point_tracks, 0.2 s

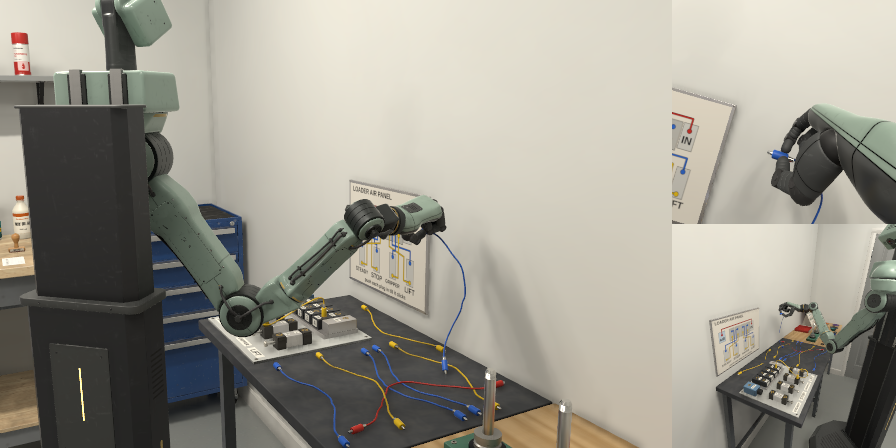R 227 23 1578, 39 54 74, 72 -68 12, 0, tips 24 43 128, 26 70 130, 8 54 76, -14 52 67. Base. Camera 651, 0 -98 -19
0: (413.3, 204.5, 1.489)
1: (425.0, 235.1, 1.577)
2: (430.8, 229.4, 1.580)
3: (0.024, 0.043, 0.128)
4: (0.026, 0.070, 0.130)
5: (0.008, 0.054, 0.076)
6: (-0.014, 0.052, 0.067)
base: (0.000, 0.000, 0.000)

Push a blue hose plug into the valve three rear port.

0: (416.1, 191.3, 1.465)
1: (430.3, 221.4, 1.553)
2: (435.8, 215.3, 1.555)
3: (0.024, 0.052, 0.124)
4: (0.026, 0.061, 0.125)
6: (-0.014, 0.051, 0.067)
